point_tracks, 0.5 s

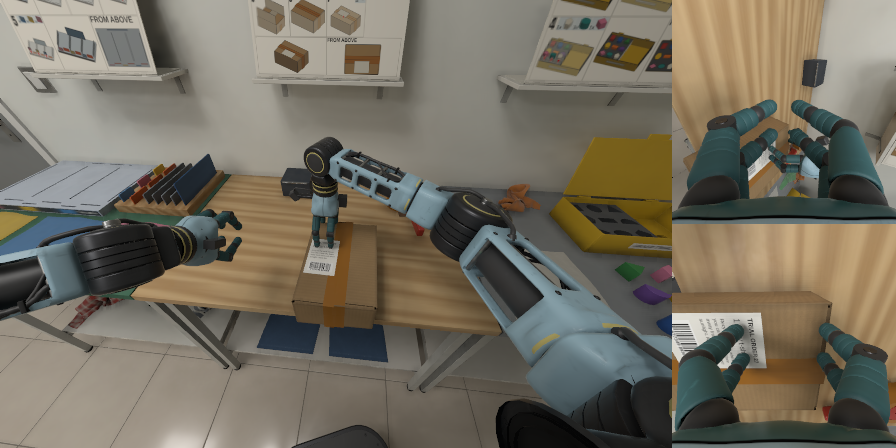R -26 18 633, 0 73 68, 13 -67 73, 78, tips 18 -50 131, 19 45 132, -19 47 131, -19 -49 131. L -229 20 481, 8 -9 99, 6 -99 -9, 14, tips 19 15 131, 19 -15 131, -19 -15 131, -19 15 131. Base. Head -14 43. Camera 563, 0 -73 -68
0: (324.6, 194.2, 0.551)
1: (322.9, 242.2, 0.597)
2: (328.4, 217.8, 0.668)
3: (0.018, -0.050, 0.131)
4: (0.019, 0.045, 0.132)
5: (-0.019, 0.047, 0.131)
6: (-0.019, -0.049, 0.131)
10: (185.8, 242.0, 0.362)
11: (227.5, 224.4, 0.480)
12: (227.3, 240.1, 0.483)
13: (0.019, 0.015, 0.131)
14: (0.019, -0.015, 0.131)
15: (-0.019, -0.015, 0.131)
16: (-0.019, 0.015, 0.131)
base: (0.000, 0.000, 0.000)
head: (-0.249, 0.749)

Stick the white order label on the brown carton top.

0: (324.7, 193.8, 0.555)
1: (323.4, 240.1, 0.604)
2: (328.2, 219.1, 0.667)
3: (0.018, -0.043, 0.132)
4: (0.019, 0.039, 0.132)
5: (-0.019, 0.040, 0.132)
6: (-0.019, -0.040, 0.132)
10: (186.3, 241.6, 0.363)
11: (227.8, 224.2, 0.481)
12: (227.5, 240.0, 0.484)
13: (0.019, 0.016, 0.131)
